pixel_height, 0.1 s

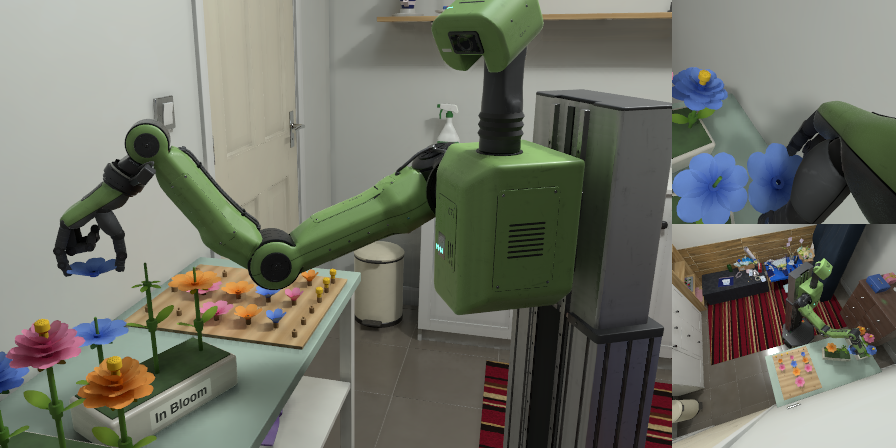R -397 359 914, 0 100 -2, -97 0 -23, 43, tips 15 6 124, 15 85 125, 6 44 70, -10 40 63. Base. Camera 643, 0 30 95, 100 1 0

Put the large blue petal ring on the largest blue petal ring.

R092275276500493500485t500503500i500497500m500500500r500500500 B500500500
